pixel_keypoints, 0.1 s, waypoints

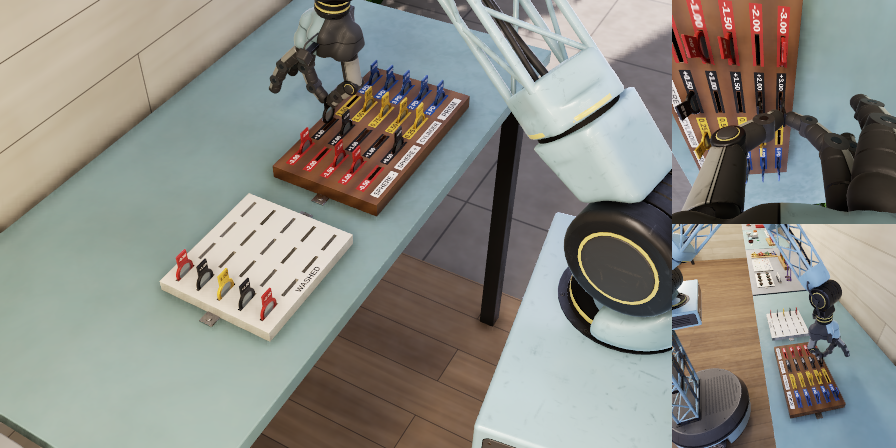R -14 -234 1562, -4 68 73, -85 -41 34, 0, tips 0 -11 175, 30 95 176, 0 10 177, -30 97 176. Camera 996, -4 -73 -69

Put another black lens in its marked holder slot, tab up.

R495229504497314504488308504t500509496i500500500m500486494r500500500
